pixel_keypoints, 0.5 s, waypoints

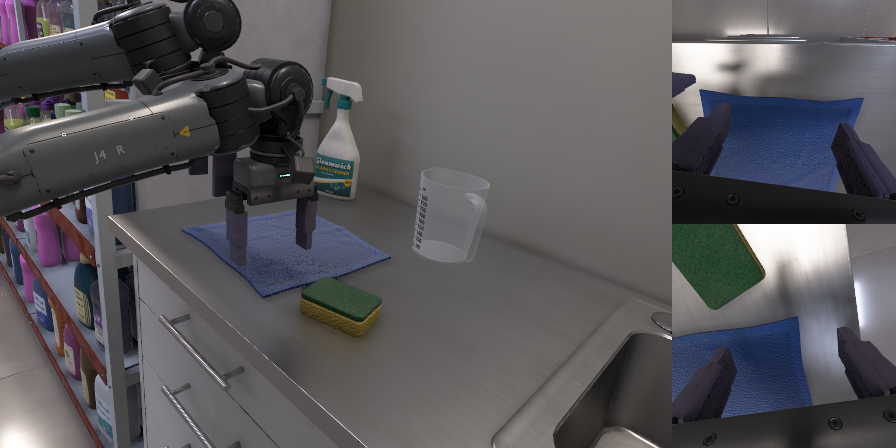R -88 30 624, -8 93 36, -78 17 -60, 94. L -184 -70 661, -11 92 37, -56 -37 74, 94. Base. Camera 1255, 11 -92 -37

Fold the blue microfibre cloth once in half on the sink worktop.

R437395513464509516395531511 L375302500 B500500500
